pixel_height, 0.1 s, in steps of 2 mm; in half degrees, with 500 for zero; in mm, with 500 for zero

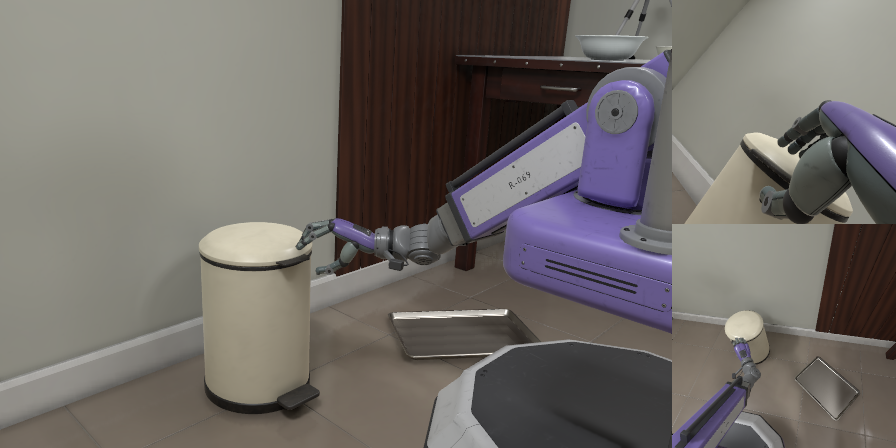R -38 421 1156, -78 63 7, -61 -78 14, 50, tips 15 15 122, 21 80 123, 4 80 123, -12 81 120, -28 82 106. Camera 787, 1 29 96, 100 -3 0

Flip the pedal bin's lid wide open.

R302264178506496501501t500500500i500500500m500500500r500500500l500500500
